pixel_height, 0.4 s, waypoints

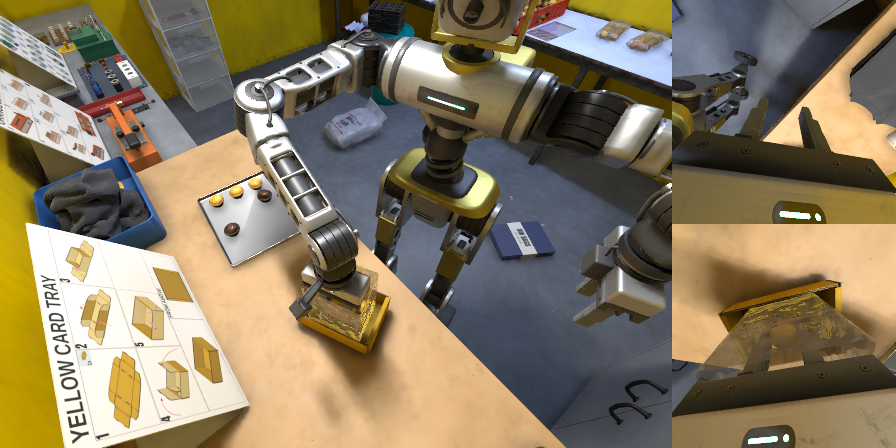R -22 604 271, 0 100 0, -89 0 45, 36. L 358 478 208, 0 100 0, -47 0 -89, 44. Base. Camera 689, -3 79 62, 100 4 0

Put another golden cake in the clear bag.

R337303085500500500499
